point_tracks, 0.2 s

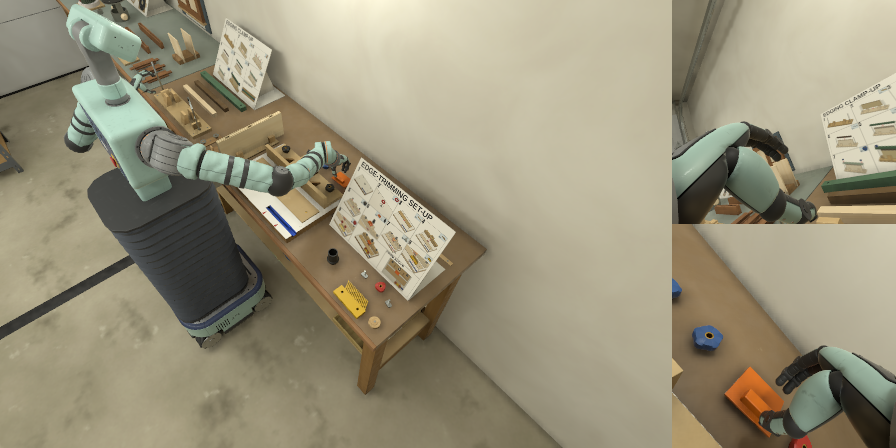R 15 -212 1561, 0 61 79, 72 -55 42, 32, tips 13 17 104, 18 62 105, 4 61 105. L -849 -653 1770, 51 -12 85, 0 99 14, 60, tips 12 -3 104, 18 -76 105, 4 -76 105. Base. Camera 1182, 0 -61 -80
0: (339.0, 148.9, 1.465)
1: (334.2, 174.3, 1.550)
2: (343.2, 168.1, 1.572)
3: (0.013, 0.017, 0.104)
4: (0.018, 0.062, 0.105)
5: (0.004, 0.061, 0.105)
10: (127.2, 77.1, 1.667)
11: (152.9, 91.5, 1.775)
12: (151.8, 73.5, 1.764)
13: (0.012, -0.003, 0.104)
14: (0.018, -0.076, 0.105)
15: (0.004, -0.076, 0.105)
base: (0.000, 0.000, 0.000)

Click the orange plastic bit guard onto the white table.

0: (338.9, 152.5, 1.481)
1: (334.3, 177.5, 1.565)
2: (343.2, 171.3, 1.587)
10: (127.3, 77.1, 1.667)
11: (153.0, 91.5, 1.775)
12: (151.8, 73.5, 1.764)
13: (0.013, -0.003, 0.104)
15: (0.003, -0.077, 0.105)
